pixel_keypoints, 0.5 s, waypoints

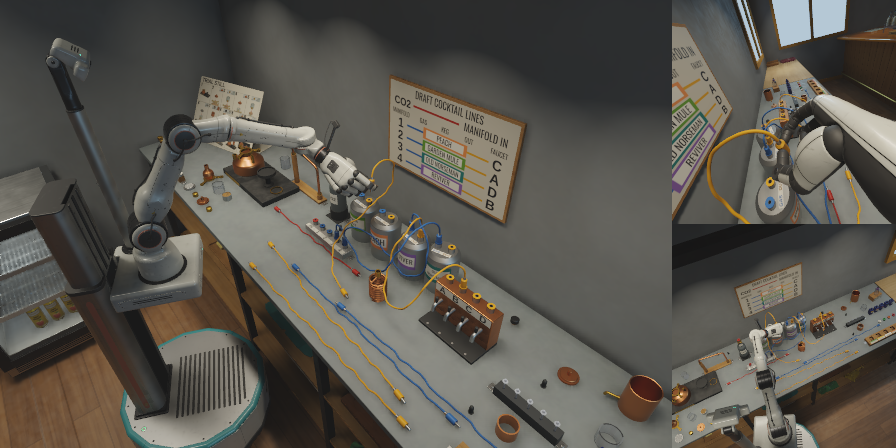R 130 -133 1607, 77 41 49, 24 53 -81, 2, tips 25 50 154, 30 83 157, 9 64 89, -14 62 79, -32 60 72. Base. Camera 2029, -6 -79 -61

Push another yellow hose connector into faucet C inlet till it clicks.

R502393432528416437529418442t504523488i501477486m500500500r500500500l501500500 B500500500
